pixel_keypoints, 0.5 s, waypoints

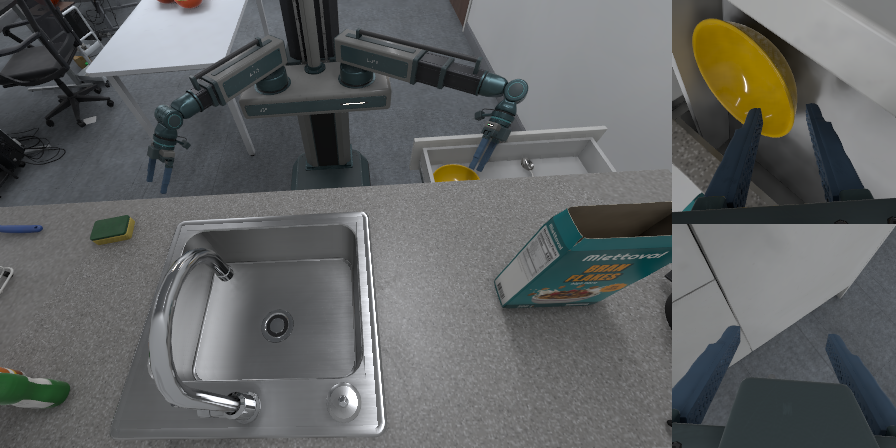R -626 -139 1069, -38 86 36, -77 -50 40, 80. L 463 -189 1006, -33 88 34, 77 4 63, 40. Camera 836, -7 -55 -83

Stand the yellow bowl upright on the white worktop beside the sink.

R327391500329449500314430500 L651371503640422518630424522
